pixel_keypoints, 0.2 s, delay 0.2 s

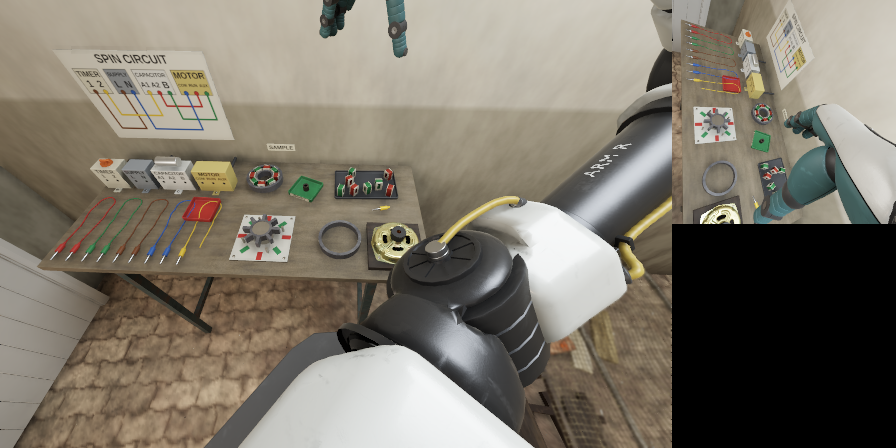R 33 -245 329, 1 61 79, -76 -51 40, 96, tips 15 -12 123, 21 106 124, 4 106 125, -13 107 122, -28 104 102. Base. Head -49 52. Camera 685, 0 -61 -79

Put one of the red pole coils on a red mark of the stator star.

R535080496563233498491205497 B494485542
